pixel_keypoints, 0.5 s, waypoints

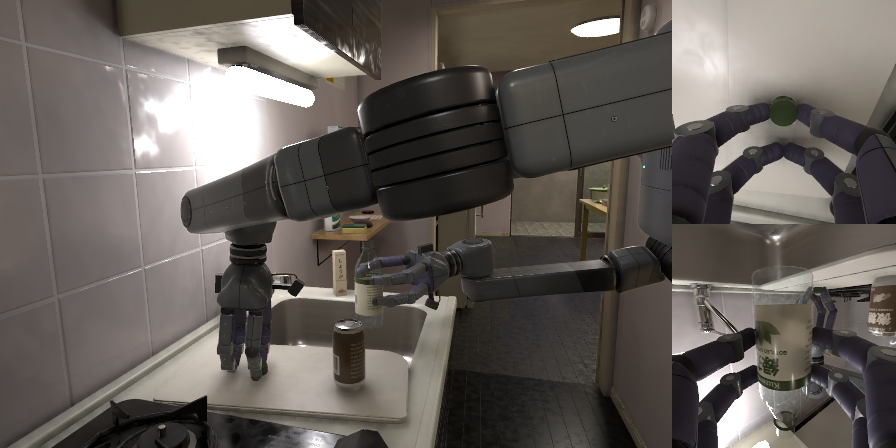R 73 128 920, -92 21 -34, 37 13 -92, 50, tips 22 -34 175, 22 35 175, -22 34 175, -22 -34 175. L -154 238 754, -5 99 16, -3 15 -99, 22, tips 22 20 176, 22 -22 176, -22 -8 171, -22 8 172. Camera 376, -3 -99 -15

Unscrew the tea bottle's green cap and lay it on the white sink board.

R583569500528585493539596507t500508498i499488497m499488498r499513497 L411608500408715510411704491t500489496i499518494m500503499r500497499
